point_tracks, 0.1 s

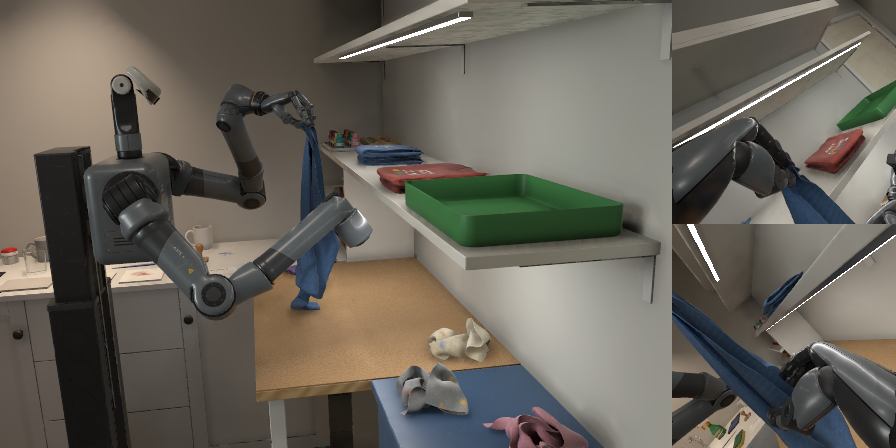R -38 -21 1641, -75 2 66, 65 -19 74, 34, tips 17 21 124, 26 71 125, 6 71 125, -15 72 121. L -78 -266 1621, 69 72 -8, -64 66 40, 0, tips 17 -36 124, 24 -51 125, 6 -52 126, -13 -48 121. Base. Camera 1463, -4 -97 -22
0: (355.4, 214.0, 1.562)
1: (314.0, 217.2, 1.621)
2: (327.5, 213.5, 1.661)
3: (0.017, 0.021, 0.124)
4: (0.026, 0.071, 0.125)
5: (0.006, 0.071, 0.125)
6: (-0.015, 0.072, 0.121)
10: (274.7, 90.3, 1.631)
11: (303.3, 125.0, 1.625)
12: (308.0, 119.5, 1.617)
13: (0.017, -0.036, 0.124)
14: (0.024, -0.051, 0.125)
15: (0.006, -0.052, 0.126)
16: (-0.013, -0.048, 0.121)
base: (0.000, 0.000, 0.000)

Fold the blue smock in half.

0: (355.3, 214.0, 1.562)
1: (315.0, 216.9, 1.624)
2: (326.5, 213.7, 1.658)
3: (0.017, 0.025, 0.124)
4: (0.026, 0.066, 0.125)
5: (0.006, 0.066, 0.125)
6: (-0.014, 0.066, 0.121)
10: (274.7, 90.1, 1.630)
11: (303.3, 124.8, 1.625)
12: (308.0, 119.3, 1.617)
13: (0.021, -0.070, 0.108)
14: (0.022, -0.030, 0.115)
15: (0.006, -0.040, 0.120)
16: (-0.012, -0.048, 0.121)
